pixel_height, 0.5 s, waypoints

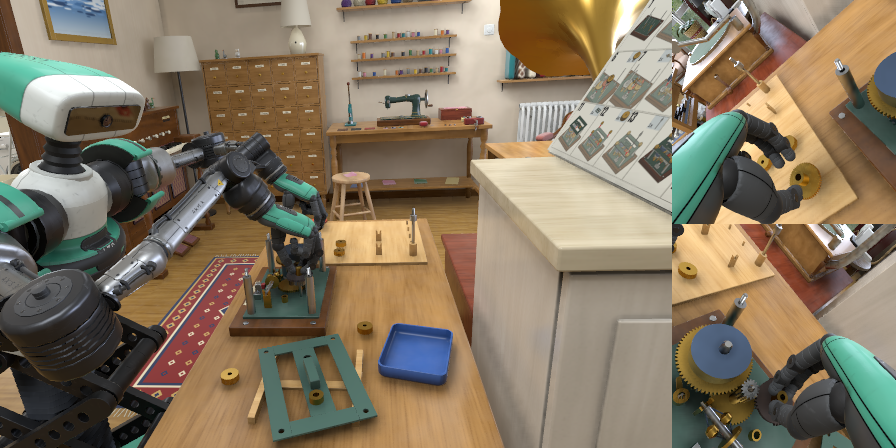R -91 348 762, 0 100 0, 96 0 27, 4, tips 15 36 124, 24 54 125, 5 57 125, -10 41 58, -21 40 52. L -92 357 991, 4 100 -2, -99 4 16, 25, tips 15 -27 124, 24 -67 125, 6 -67 126, -10 -40 66, -21 -39 59. Base. Camera 435, -2 33 94, 100 6 0

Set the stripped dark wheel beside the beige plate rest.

R289225173500500500496t501513495i498493497m500494497r499502498l500501499 L309210100500485502499t500500500i500500500m500500500r500500500l500500500 B500500500
